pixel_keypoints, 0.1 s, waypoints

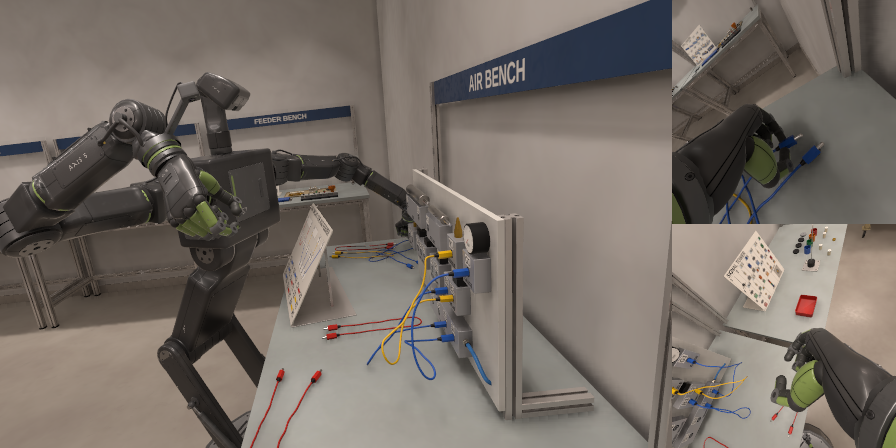R -147 0 618, 70 54 46, 11 55 -83, 14, tips 17 26 106, 17 67 108, 7 43 75, -10 40 66, -21 39 60. L 320 76 1688, 16 94 30, 16 27 -95, 1, tips 16 -34 107, 19 -55 108, 6 -44 63, -10 -41 57, -22 -41 52. Base. Camera 554, -11 -96 -25

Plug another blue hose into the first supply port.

R336430500406491497404507504t500500500i500500500m500500500r500500500l500500500 L570484499574525502573524496t504480486i505522485m500500500r500500500l500500500 B500500500
